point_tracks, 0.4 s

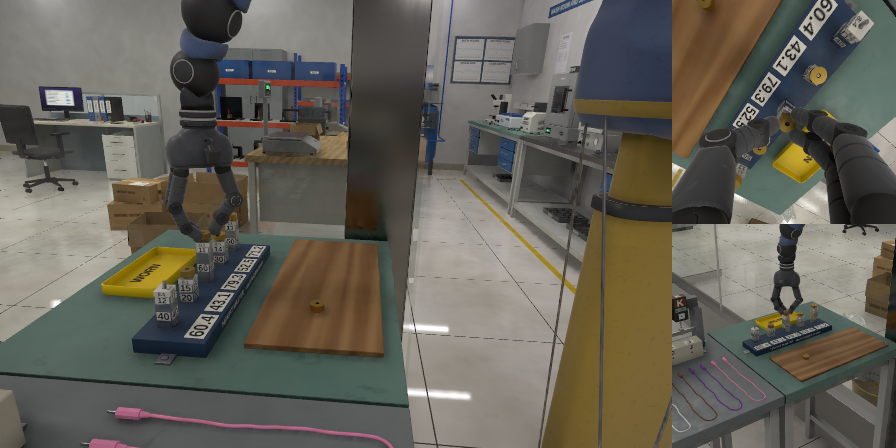R -238 4 754, -3 95 30, -87 12 -48, 12, tips 0 -17 176, 15 18 179, -15 17 178. Base. Camera 373, 3 -95 -31
0: (200.1, 159.5, 0.718)
1: (213.1, 224.2, 0.762)
2: (195.4, 226.3, 0.747)
3: (0.000, -0.017, 0.176)
4: (0.015, 0.018, 0.179)
5: (-0.015, 0.017, 0.178)
base: (0.000, 0.000, 0.000)

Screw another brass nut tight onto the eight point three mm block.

0: (200.6, 159.3, 0.720)
1: (216.1, 223.4, 0.767)
2: (193.5, 226.2, 0.747)
3: (0.000, -0.022, 0.175)
4: (0.015, 0.023, 0.178)
5: (-0.015, 0.022, 0.177)
